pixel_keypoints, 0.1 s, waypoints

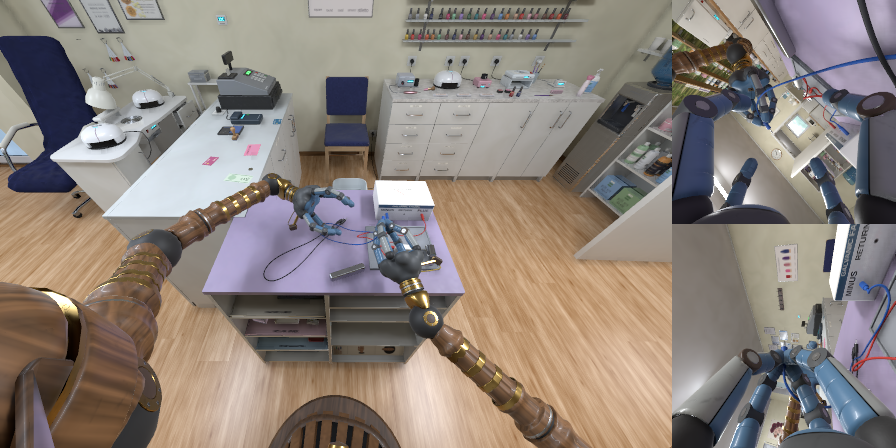R 150 6 727, -27 -84 47, -74 49 46, 4, tips 0 -9 179, 9 0 177, 0 14 179, -13 0 179. L 16 -25 814, 88 43 -19, -14 63 76, 139, tips 0 83 179, 73 0 179, 0 -76 179, -74 0 179. Base. Camera 702, 0 -69 -72

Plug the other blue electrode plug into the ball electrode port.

R575563504561505487556509482t500511493i487500492m499484490r516500491 L479464483503507484514472504t500488500i484500500m500515500r516500500 B500500500
